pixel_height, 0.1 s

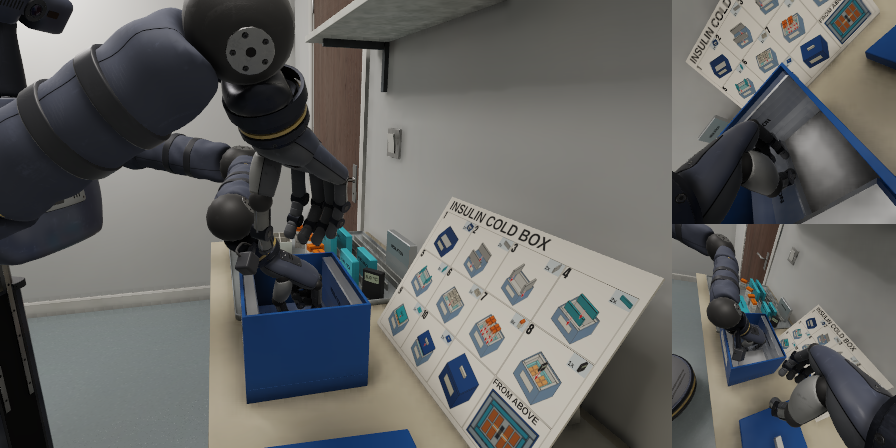R -57 135 424, -16 98 12, 50 -2 86, 35, tips 16 24 123, 21 73 125, 4 75 125, -12 77 122, -27 79 109. L -60 361 648, -4 99 14, -97 0 -24, 7, tips 15 -32 124, 15 -63 126, 7 -44 74, -10 -40 66, -22 -40 59. Base. Camera 435, 0 27 96, 100 -2 0

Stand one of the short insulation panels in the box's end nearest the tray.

R288245280499482495509t499494500i500504500m500501501r500500500l500500500 L298327060500500500501t500500500i500500500m500500500r500500499l500500500 B500500500
